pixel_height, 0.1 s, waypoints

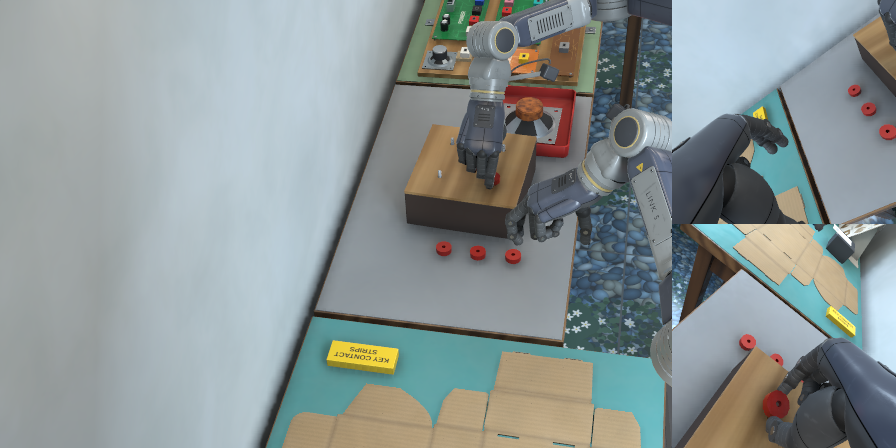R 156 1190 1396, 0 100 1, -26 1 -97, 12, tips 14 28 124, 16 65 125, 6 43 71, -10 41 62, -21 39 57. L 219 1097 1137, 0 100 0, 99 0 -17, 84, tips 15 3 125, 24 -96 125, 7 -96 125, -10 -40 66, -21 -39 59. Base. Camera 1288, -7 67 74, 100 10 0

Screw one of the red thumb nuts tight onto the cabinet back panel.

R490175099499544501488t503511498i501489497m500500498r500500497l500501498 L551235191500501501499t500500500i500500500m500500500r500500500l500500500 B500500500
